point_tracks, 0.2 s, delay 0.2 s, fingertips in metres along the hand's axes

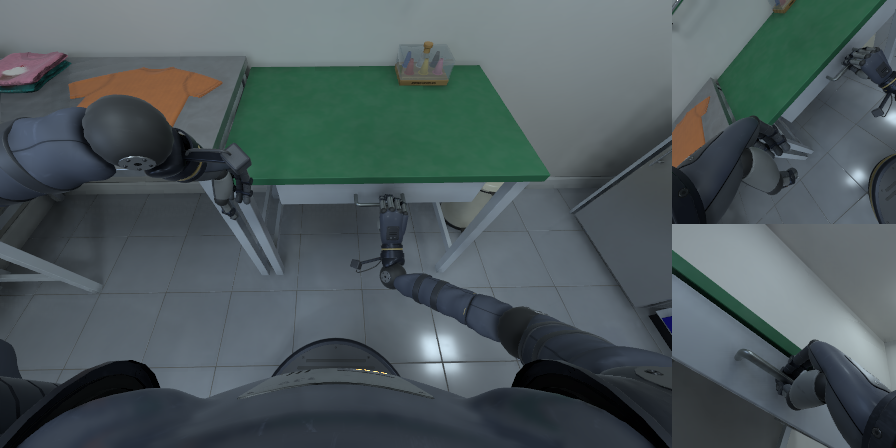R 138 -71 745, -1 -73 68, -1 -68 -73, 0, tips 14 43 122, 19 51 124, 4 49 122, -12 46 120, -27 54 109. L -184 -35 473, -3 67 74, -20 72 -67, 27, tips 15 -26 124, 21 -68 125, 4 -68 125, -12 -68 122, -27 -70 109. Base. Head 0 57. Camera 1264, 0 -54 -84
0: (387.9, 229.3, 0.663)
1: (381.0, 201.6, 0.752)
2: (381.9, 196.5, 0.738)
3 thumb: (0.014, 0.043, 0.122)
4 index: (0.019, 0.051, 0.124)
5 middle: (0.004, 0.049, 0.122)
6 ring: (-0.012, 0.046, 0.120)
7 little: (-0.027, 0.054, 0.109)
10: (217.8, 147.2, 0.384)
11: (231.7, 212.9, 0.457)
12: (243.1, 196.1, 0.489)
13 thumb: (0.015, -0.026, 0.124)
14 index: (0.021, -0.068, 0.125)
15 middle: (0.004, -0.068, 0.125)
16 ring: (-0.012, -0.068, 0.122)
17 little: (-0.027, -0.070, 0.109)
base: (0.000, 0.000, 0.000)
head: (-0.002, 1.002)

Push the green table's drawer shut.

0: (387.5, 225.4, 0.666)
1: (380.7, 198.5, 0.756)
2: (381.6, 193.4, 0.742)
3 thumb: (0.020, 0.074, 0.105)
4 index: (0.020, 0.036, 0.116)
5 middle: (0.004, 0.047, 0.121)
6 ring: (-0.012, 0.047, 0.120)
7 little: (-0.027, 0.052, 0.108)
10: (217.4, 147.4, 0.384)
11: (231.4, 213.2, 0.457)
12: (243.0, 196.2, 0.488)
13 thumb: (0.015, -0.025, 0.124)
15 middle: (0.004, -0.068, 0.126)
